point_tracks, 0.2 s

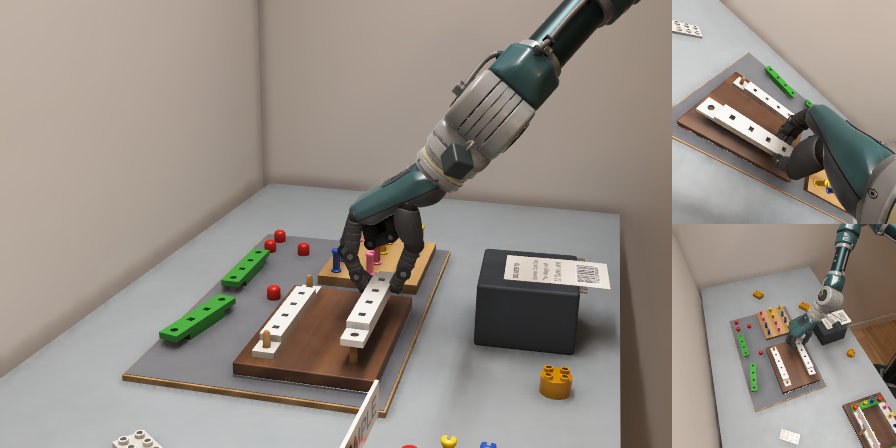R 50 64 961, -2 94 33, -97 -11 24, 18, tips 15 30 124, 24 63 125, 6 63 125, -10 43 56, -22 42 50. Base. Camera 443, 0 -95 -33
0: (384.1, 177.1, 0.921)
1: (395.9, 281.3, 0.956)
2: (363.1, 277.1, 0.965)
3: (0.015, 0.030, 0.124)
4: (0.024, 0.063, 0.125)
5: (0.006, 0.063, 0.125)
6: (-0.010, 0.043, 0.056)
7: (-0.022, 0.042, 0.050)
base: (0.000, 0.000, 0.000)

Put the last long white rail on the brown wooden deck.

0: (384.2, 182.7, 0.924)
1: (389.5, 285.5, 0.961)
2: (369.7, 283.0, 0.966)
3: (0.018, 0.059, 0.112)
4: (0.022, 0.047, 0.119)
5: (0.005, 0.048, 0.119)
6: (-0.010, 0.044, 0.056)
7: (-0.021, 0.042, 0.050)
